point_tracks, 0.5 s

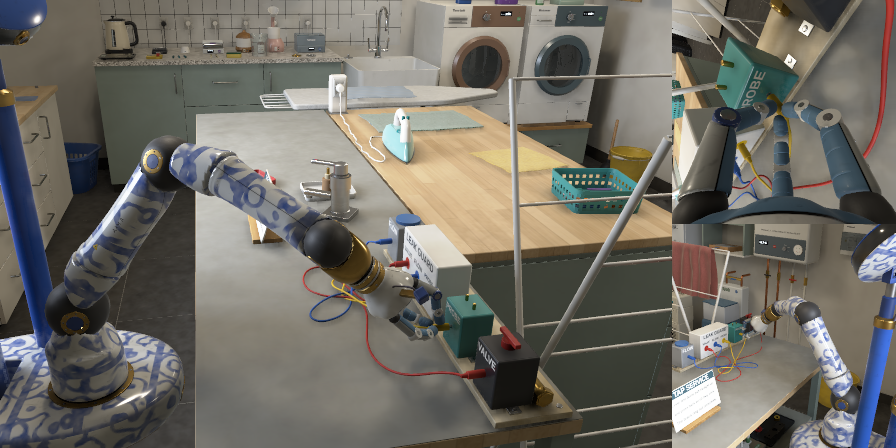R 161 176 1017, 69 58 43, -69 71 15, 8, tips 0 -18 147, 8 1 145, -9 1 145. Base. Camera 634, 2 -91 -41
0: (382.9, 288.0, 0.966)
1: (434.5, 319.4, 1.015)
2: (423.1, 330.5, 1.020)
3: (0.000, -0.018, 0.147)
4: (0.008, 0.001, 0.145)
5: (-0.009, 0.001, 0.145)
base: (0.000, 0.000, 0.000)

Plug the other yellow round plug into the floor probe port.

0: (389.1, 285.8, 0.967)
1: (440.4, 317.1, 1.017)
2: (428.9, 328.3, 1.021)
4: (-0.010, -0.004, 0.134)
5: (0.008, -0.001, 0.136)
